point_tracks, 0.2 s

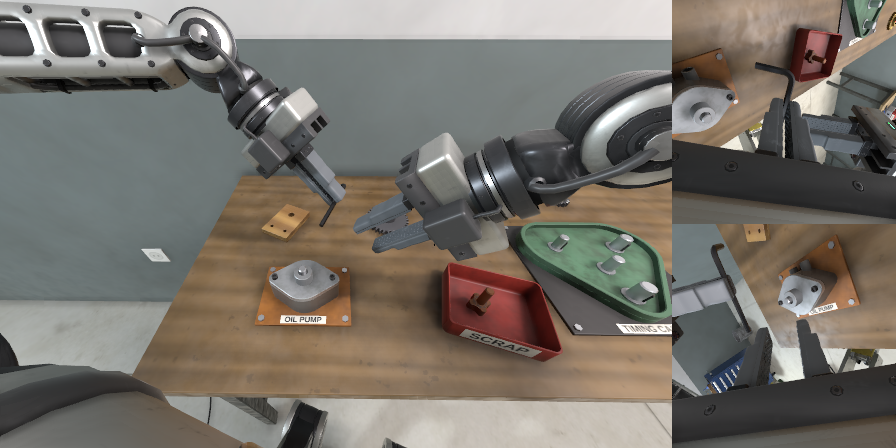R 46 12 284, -67 35 66, 67 67 32, 26. L -4 -43 327, 64 68 36, 67 -28 -69, 5. Base. Head 19 44. Camera 1210, 0 -72 -70
0: (478.0, 189.4, 0.205)
1: (360.7, 219.9, 0.277)
2: (384.0, 244.9, 0.292)
10: (268.0, 121.6, 0.284)
11: (337.8, 189.3, 0.318)
12: (326.1, 195.7, 0.335)
base: (0.000, 0.000, 0.000)
head: (0.326, 0.769)

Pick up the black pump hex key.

0: (477.7, 190.1, 0.206)
1: (360.7, 220.3, 0.277)
2: (383.9, 245.3, 0.292)
10: (280.3, 139.0, 0.283)
11: (350.2, 204.0, 0.315)
12: (340.0, 209.8, 0.328)
